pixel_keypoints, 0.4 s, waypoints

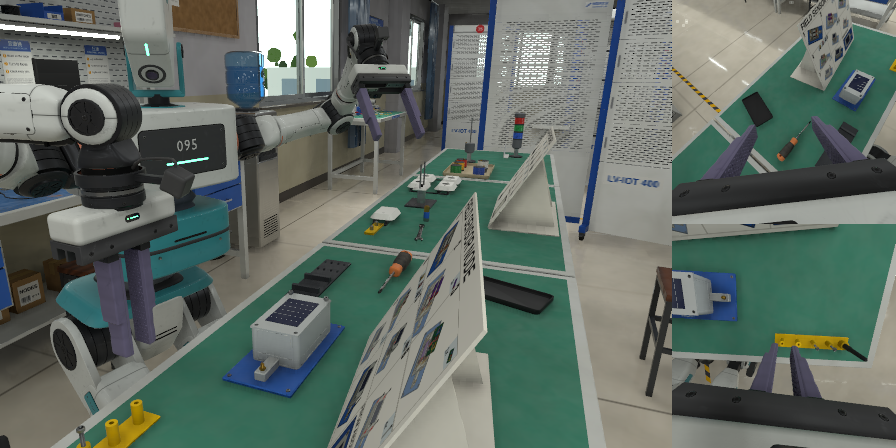R -239 135 578, 0 96 29, -45 26 -85, 22. L 133 -195 1045, 26 90 -34, -91 11 -39, 94. Base. Camera 427, 1 -96 -29

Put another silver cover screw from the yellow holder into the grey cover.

R223594399249730411233765397 L545295500
